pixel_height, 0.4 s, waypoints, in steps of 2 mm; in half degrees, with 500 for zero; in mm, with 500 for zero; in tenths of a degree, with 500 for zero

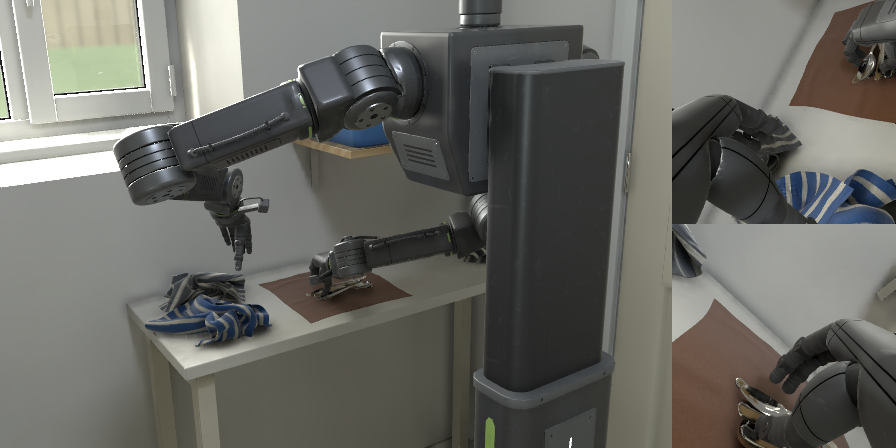R -52 588 1499, -13 89 44, -37 -45 81, 26, tips 13 20 104, 20 59 105, 5 58 105, -8 34 55, -18 33 50. L -201 469 1361, 0 100 0, -5 0 -100, 81, tips 13 10 103, 18 -89 104, 3 -89 105, -11 -90 102, -24 -88 86. Base. Camera 1420, -1 29 96, 100 3 0

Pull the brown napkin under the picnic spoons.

R330272431490494498501t500499500i500500500m500501500r500500500l500500500 L266261468501480501478t500486501i500514501m500513500r500514500l500509504
